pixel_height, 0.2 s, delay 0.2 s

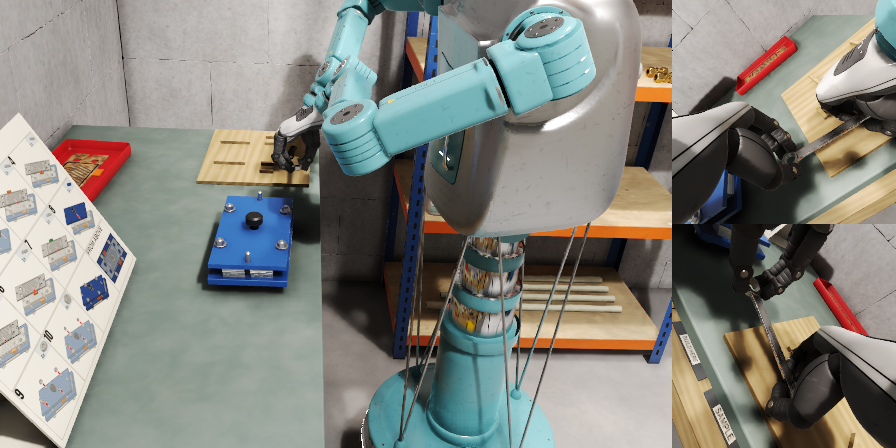R -67 629 1377, 0 100 1, -90 0 -44, 4, tips 18 32 107, 18 59 108, 6 43 74. L -52 571 1270, 1 100 7, 100 -1 6, 14, tips 15 -32 124, 24 -62 125, 6 -61 125. Base. Camera 635, 2 49 87, 100 -5 0

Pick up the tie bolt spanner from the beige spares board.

R292168006500500500496t500505499i501492499m500500500 L297164064500500500486t500492498i499504499m499504499 B500500500
